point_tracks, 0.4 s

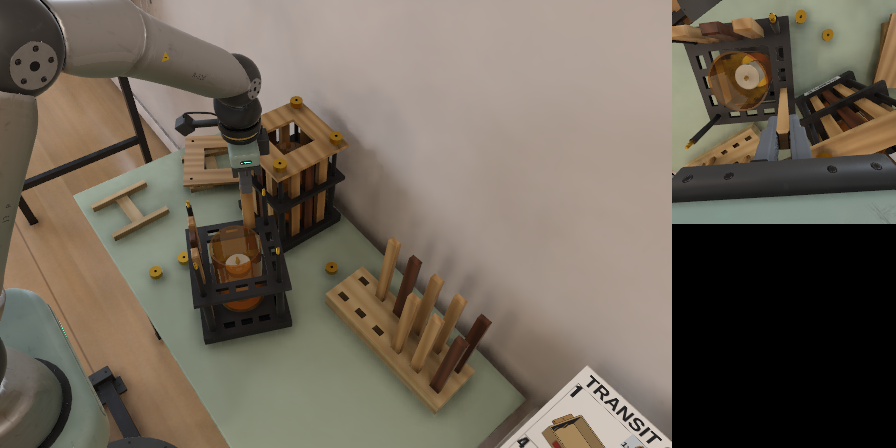R -166 -75 939, -7 62 78, -25 -77 59, 11. Base. Camera 985, 6 -62 -78
0: (239.6, 132.0, 0.846)
1: (245.8, 188.1, 0.930)
2: (243.4, 175.9, 0.948)
base: (0.000, 0.000, 0.000)

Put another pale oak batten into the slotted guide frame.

0: (242.1, 156.4, 0.889)
1: (247.4, 205.6, 0.977)
2: (245.9, 197.8, 0.988)
